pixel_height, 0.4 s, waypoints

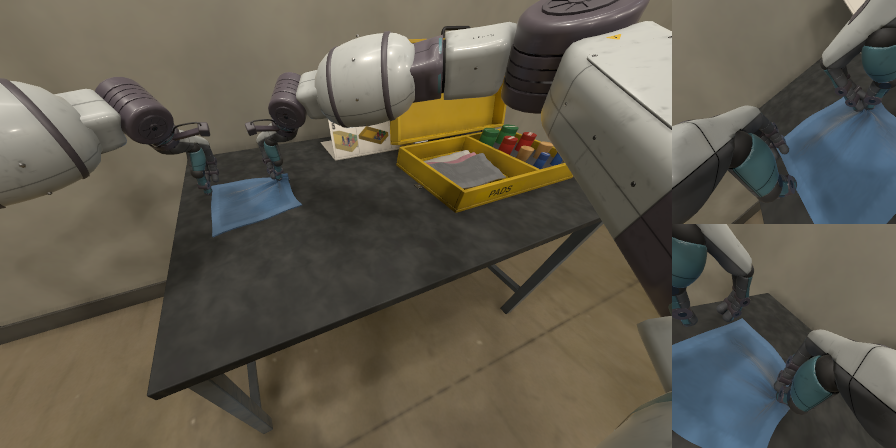R -184 357 629, 0 100 0, -58 0 81, 0, tips 20 48 152, 31 60 154, 5 62 153. L -355 344 556, 0 100 2, 20 2 -98, 39, tips 21 -28 153, 30 -88 155, 6 -88 155. Base. Head -22 42. Camera 432, 0 67 74, 100 0 0

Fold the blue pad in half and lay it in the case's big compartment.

R275171079500500500500t506532485i497479489m502491495 L211184079500500500499t500500500i500500500m500500500 B500500500 E500500
